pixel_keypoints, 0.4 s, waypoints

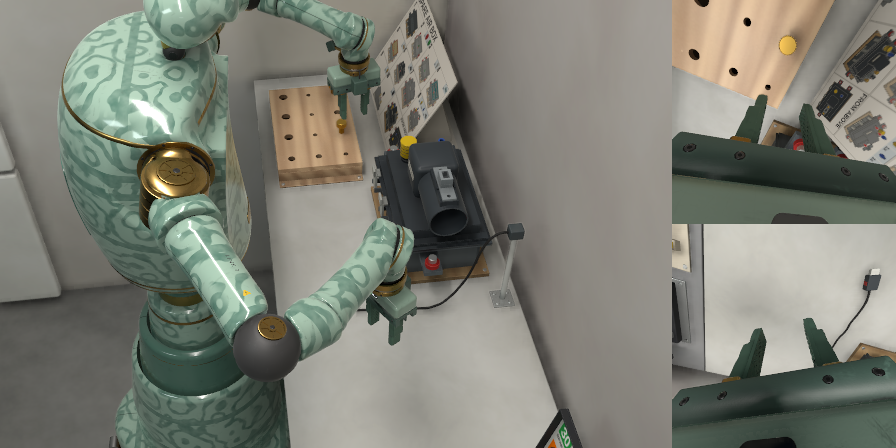R 84 182 1518, 2 70 71, -61 -56 56, 46. L 40 -261 1993, 1 70 72, 94 -25 23, 40. Base. Camera 1397, -1 -70 -72

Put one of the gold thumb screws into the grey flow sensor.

R548587500559671500535636500 L505270534516328533493336532 B500500500
